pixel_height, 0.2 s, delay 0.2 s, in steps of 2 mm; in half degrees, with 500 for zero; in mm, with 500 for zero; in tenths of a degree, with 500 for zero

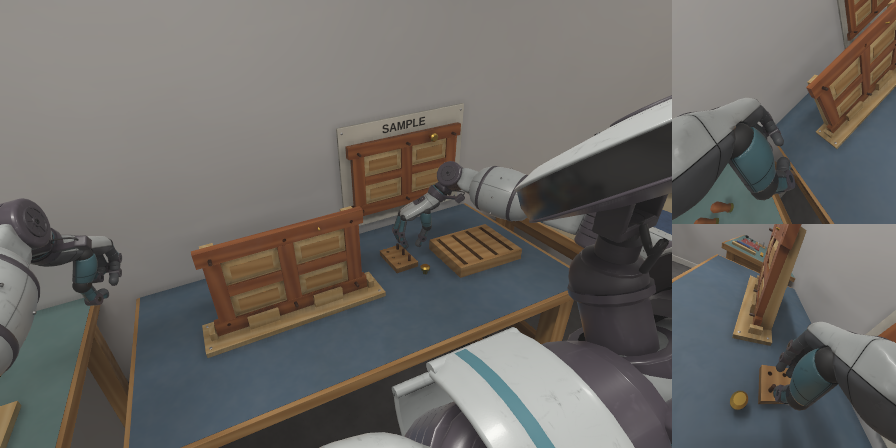R 195 716 1085, -9 99 -10, -100 -9 1, 24, tips 21 36 153, 34 80 155, 9 80 154. L -514 477 619, -1 100 0, 8 0 -100, 12, tips 24 -36 133, 26 -81 135, 9 -55 93. Base. Camera 1610, -4 50 87, 100 9 0

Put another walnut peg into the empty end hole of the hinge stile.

R411245439500500499501t500500500 L108290567500500500499t500500500i499500500m500500500 B500500500
